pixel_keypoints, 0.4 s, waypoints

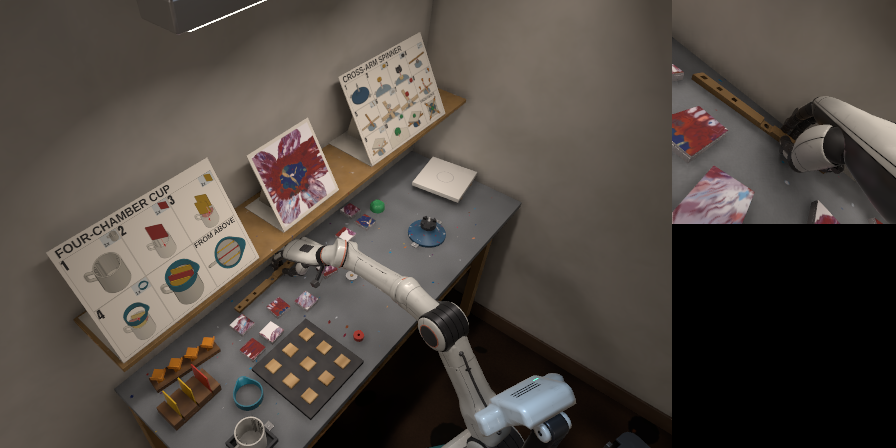R -155 175 1817, -24 57 78, -80 -58 18, 14, tips 28 88 161, 31 124 179, 5 123 178, -13 47 96, -28 49 86. Base. Camera 2202, 0 -71 -70

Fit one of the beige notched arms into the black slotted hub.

R460543495457573496452569495t501504498i499488500m500495500r500501499l501500500
